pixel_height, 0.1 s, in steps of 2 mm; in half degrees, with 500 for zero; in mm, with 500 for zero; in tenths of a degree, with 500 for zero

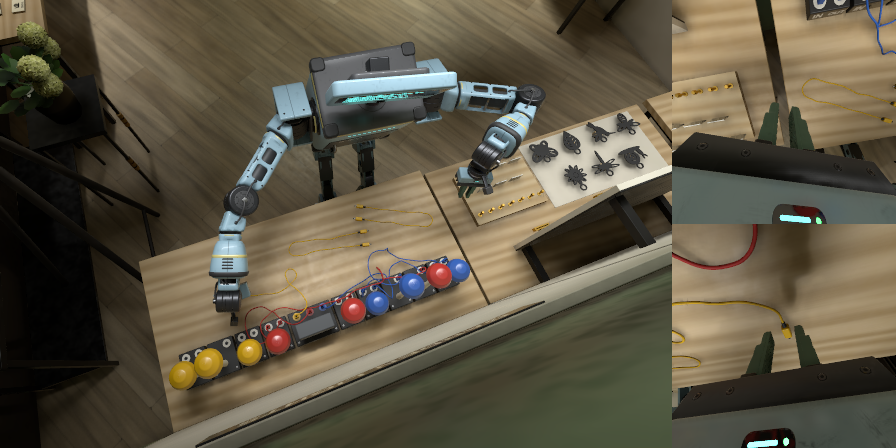R -301 1351 245, -12 93 34, -93 1 -36, 30. L 524 1204 574, 0 98 -19, -100 0 3, 16. Base. Camera 2208, 4 94 35, 100 -5 0

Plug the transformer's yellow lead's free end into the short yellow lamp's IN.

R235287432505491503506 L463193502 B500500500
